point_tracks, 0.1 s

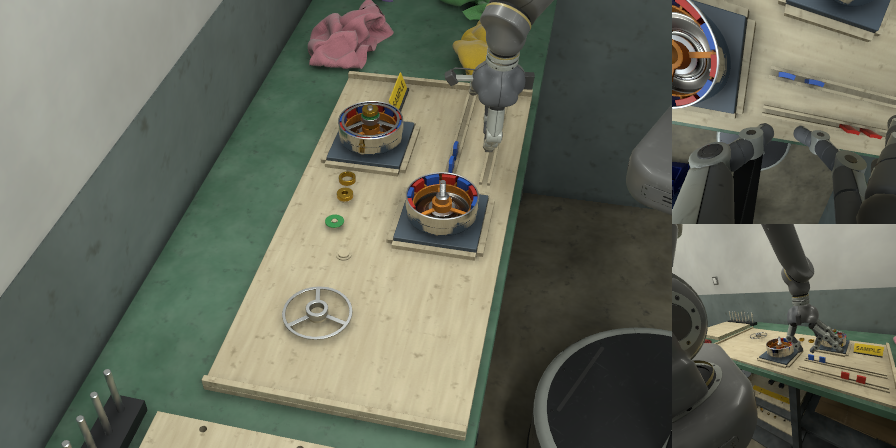R 308 -181 1751, 0 69 73, 9 -72 68, 25, tips 0 -25 175, 30 124 157, 0 23 178, -30 124 157. Camera 1174, -6 -74 -67
0: (496.6, 85.0, 1.664)
1: (488.8, 140.3, 1.736)
2: (488.1, 125.6, 1.767)
3: (0.000, -0.025, 0.175)
4: (0.030, 0.124, 0.157)
5: (0.000, 0.023, 0.178)
6: (-0.030, 0.124, 0.157)

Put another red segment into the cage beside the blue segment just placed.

0: (496.9, 71.1, 1.700)
1: (487.7, 124.7, 1.775)
2: (496.5, 112.0, 1.800)
4: (0.030, 0.124, 0.158)
6: (-0.030, 0.125, 0.157)
